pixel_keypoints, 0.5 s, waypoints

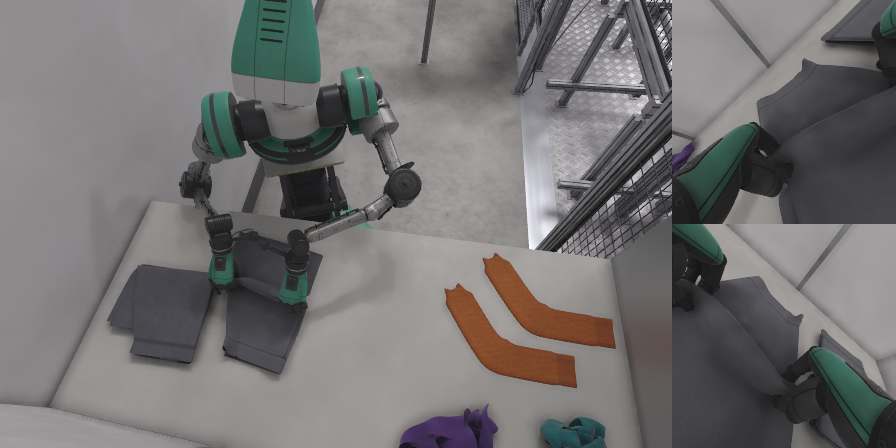R -313 187 1178, 9 50 86, -13 86 -49, 3, tips 17 33 124, 22 52 126, 9 51 125, -12 48 122, -27 86 110. L -128 231 1138, 8 49 87, 26 -85 46, 1, tips 18 -44 121, 16 -62 125, 3 -59 126, -13 -55 122, -28 -54 109. Base. Camera 1950, -8 -49 -87

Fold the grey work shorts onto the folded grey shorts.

R385563487398584486397589489t502539480i496476488m497488493r500499500l500500500 L448590486457609485456615488t503475486i504524490m501512495r500502499l500500500 B500500500
